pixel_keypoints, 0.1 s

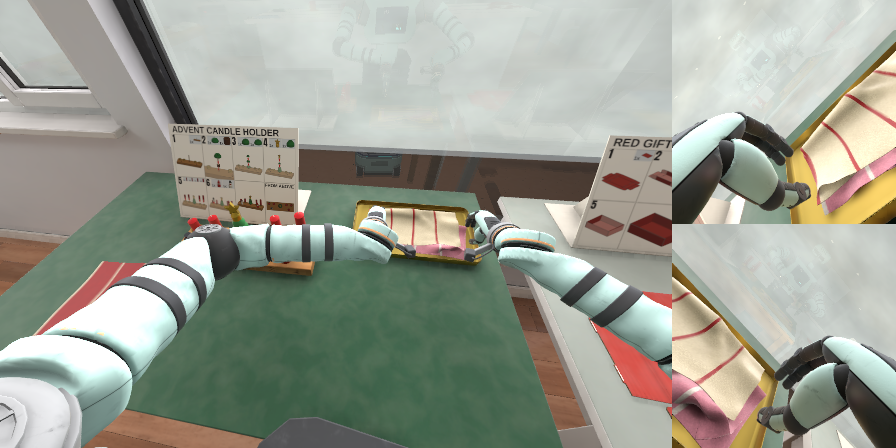R 350 22 645, 8 36 93, 9 -93 36, 32, tips 12 17 105, 18 61 105, 4 61 105. L 110 9 671, 9 37 93, -9 93 -36, 31, tips 12 -17 105, 17 -61 105, 3 -61 106. Base. Head 15 38. Camera 588, -4 -69 -72

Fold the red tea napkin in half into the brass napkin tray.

R658482496635527494632494499t500500500 L543475497539518495540488500t500500500i500499501m500499500 B500500500 E501500
